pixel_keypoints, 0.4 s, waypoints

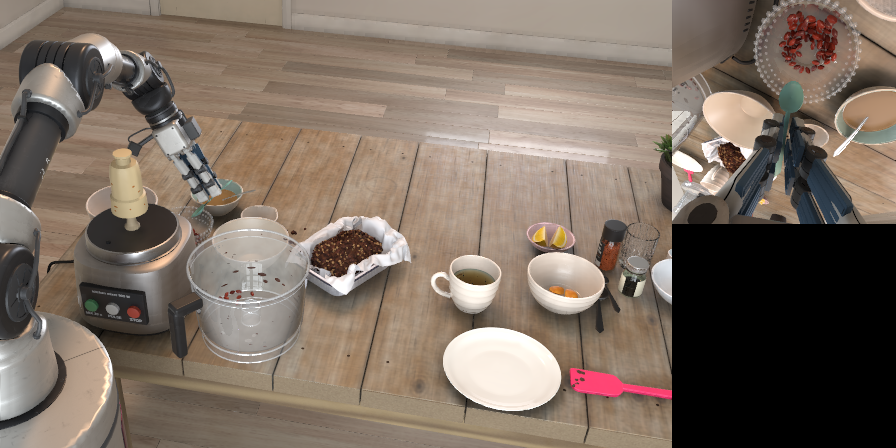R -259 -72 1588, 43 80 42, -3 -45 89, 9. Camera 1731, 3 -83 -56

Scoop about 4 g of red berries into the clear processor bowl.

R322406518364468515366463509
